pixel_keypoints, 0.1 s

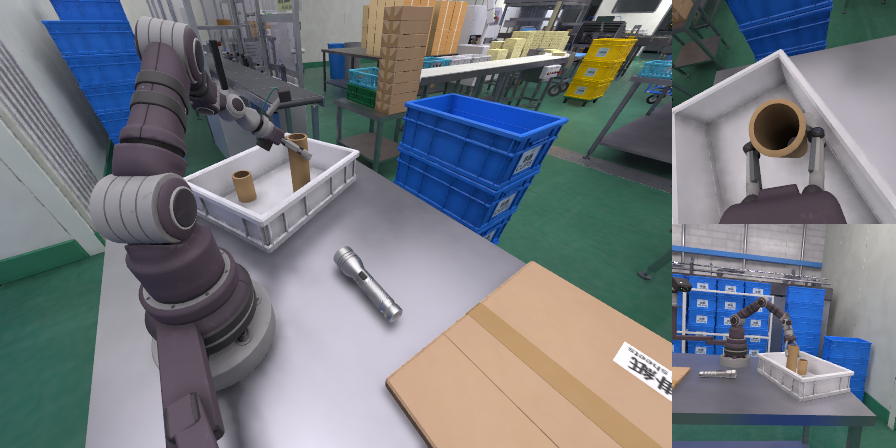R -90 -183 618, 57 19 80, 65 48 -59, 45. Camera 1197, 0 -77 -64

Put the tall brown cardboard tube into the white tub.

R424357506457388501470398509
